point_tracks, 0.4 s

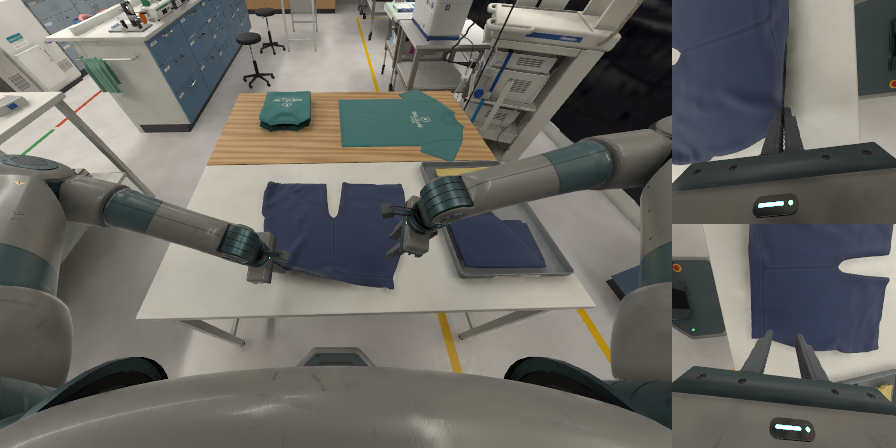R 161 60 634, -13 40 91, 22 -88 42, 43. L -174 144 720, 14 39 91, -1 92 -39, 4. Base. Head 0 54. Camera 1536, 0 -58 -82
0: (410.3, 228.4, 0.525)
1: (390.7, 254.8, 0.621)
2: (393.2, 234.3, 0.647)
10: (264.8, 258.6, 0.611)
11: (280.4, 271.5, 0.716)
12: (281.2, 264.2, 0.725)
base: (0.000, 0.000, 0.000)
head: (0.000, 0.951)

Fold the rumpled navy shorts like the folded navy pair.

0: (399.0, 197.4, 0.517)
1: (378.9, 225.0, 0.620)
2: (388.0, 207.0, 0.640)
10: (264.7, 258.6, 0.611)
11: (280.3, 271.9, 0.715)
12: (281.1, 263.9, 0.725)
